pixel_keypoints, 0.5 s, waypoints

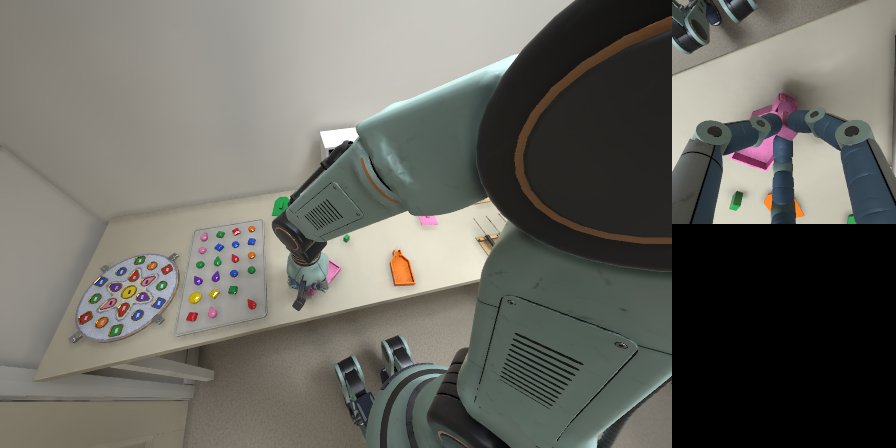R -64 151 584, -3 60 80, -80 -49 34, 9, tips 0 -11 145, 12 6 145, -12 6 145. Base. Camera 612, 0 -61 -79

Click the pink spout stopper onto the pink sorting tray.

R471561535478595534473588528t500504498i489498495m509496496 B500500500
